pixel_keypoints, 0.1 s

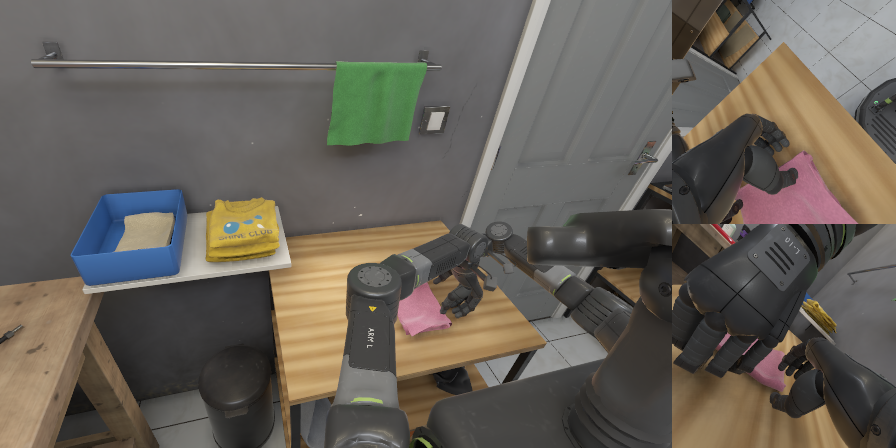R 276 159 1006, -50 72 49, -84 -27 -46, 35, tips 15 22 125, 21 72 125, 4 71 125, -13 72 122, -27 74 109. L 304 230 912, -45 78 43, -86 -25 -45, 34, tips 15 -22 124, 21 -72 125, 4 -72 125, -13 -72 122, -28 -73 109. Base. Camera 731, 6 -81 -58

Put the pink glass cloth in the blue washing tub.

R626531495605578497589571493t500499500i500501500m500500500r500500500l500500500 L648573494612620496625623493t500500500i500500500m500500500r500501500l500501500 B500500500
